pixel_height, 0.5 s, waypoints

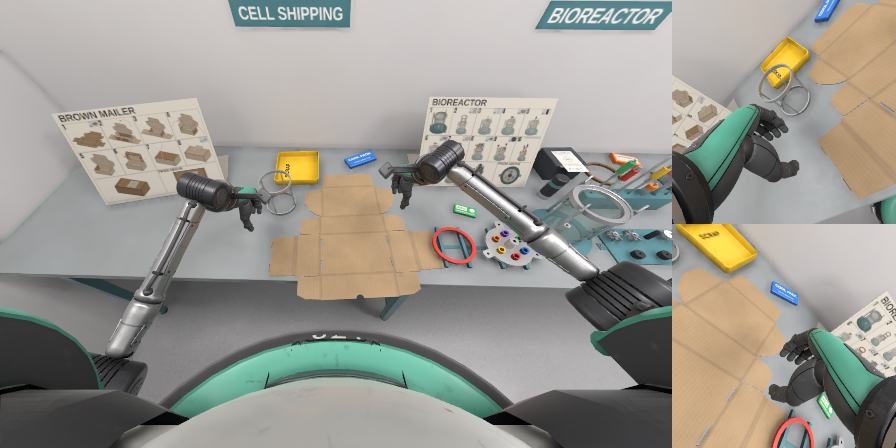R 185 493 431, 3 100 -9, -11 9 99, 49, tips 15 15 124, 21 79 126, 4 79 125, -12 80 122, -28 82 109. L -229 507 365, -3 99 -10, -3 -10 -99, 48, tips 15 -16 124, 21 -79 126, 4 -79 125, -12 -80 122, -28 -82 109. Base. Head 0 54. Camera 638, 0 83 56, 100 0 0

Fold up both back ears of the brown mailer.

R418219068496497499501t500499500i500501500m500501501r500500500l500500500 L287225066496501501502t500501500i500499500m501499500r500500500l500500500 B500500500
